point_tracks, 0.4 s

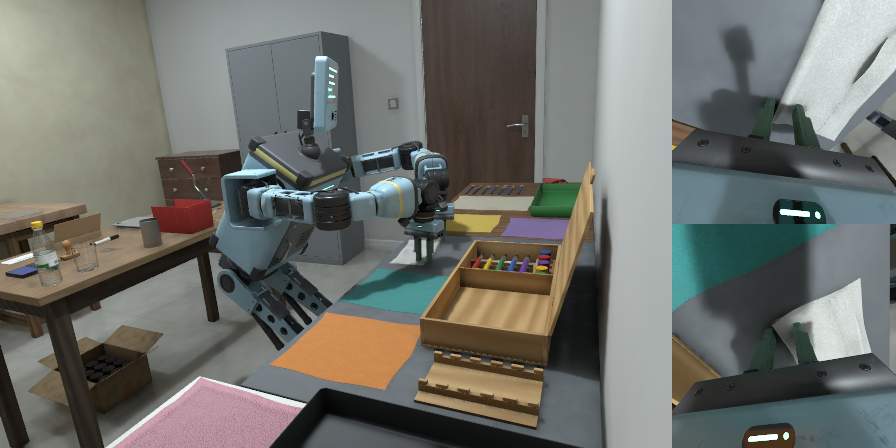R 269 104 1408, 6 96 26, -76 -12 63, 26. L 351 50 1590, 7 96 27, -97 1 22, 26. Base. Camera 495, -9 -96 -25
0: (422.7, 219.1, 1.377)
1: (429.8, 258.4, 1.393)
2: (416.4, 255.8, 1.422)
10: (436.2, 203.8, 1.559)
11: (429.8, 237.6, 1.596)
12: (443.5, 237.6, 1.585)
base: (0.000, 0.000, 0.000)

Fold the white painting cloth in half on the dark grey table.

0: (422.8, 220.8, 1.378)
1: (429.8, 260.0, 1.394)
2: (416.5, 257.4, 1.424)
10: (436.1, 205.4, 1.560)
11: (429.7, 239.1, 1.597)
12: (443.4, 239.1, 1.587)
